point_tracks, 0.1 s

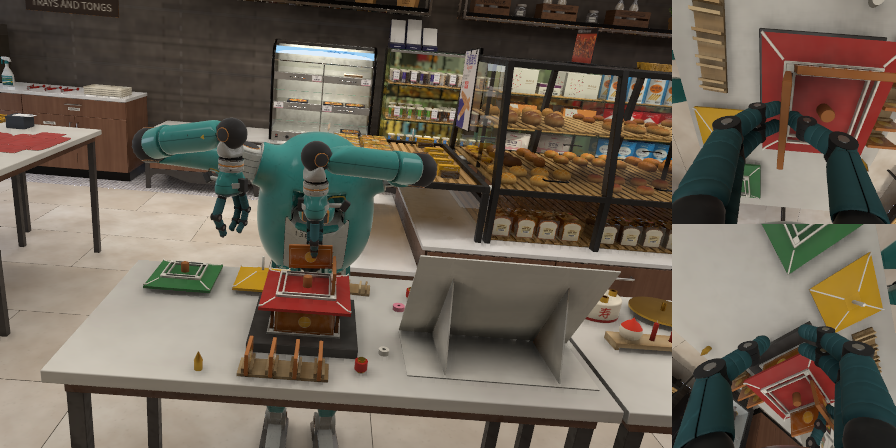R -261 11 1350, -8 94 32, 47 -25 85, 31, tips 0 -24 145, 12 23 146, -12 24 146. L -53 64 1346, -4 93 36, 2 36 -93, 3, tips 0 11 145, 12 -9 147, -12 -10 147. Base. Camera 678, 8 -94 -32
0: (229.8, 180.0, 1.312)
1: (222.0, 230.0, 1.329)
2: (235.1, 224.8, 1.372)
3: (0.000, -0.024, 0.145)
4: (0.012, 0.023, 0.146)
5: (-0.012, 0.024, 0.146)
10: (314.4, 202.7, 1.303)
11: (313.3, 250.9, 1.335)
12: (313.4, 247.2, 1.357)
13: (0.000, 0.011, 0.145)
14: (0.012, -0.009, 0.147)
15: (-0.012, -0.010, 0.147)
base: (0.000, 0.000, 0.000)

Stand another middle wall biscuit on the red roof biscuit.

0: (229.8, 180.0, 1.312)
1: (222.0, 230.0, 1.329)
2: (235.2, 224.8, 1.372)
3: (0.000, -0.025, 0.145)
4: (0.012, 0.024, 0.146)
10: (313.7, 205.1, 1.303)
11: (312.6, 253.1, 1.337)
12: (312.7, 249.7, 1.356)
13: (0.000, -0.002, 0.139)
14: (0.012, 0.002, 0.142)
15: (-0.012, 0.001, 0.143)
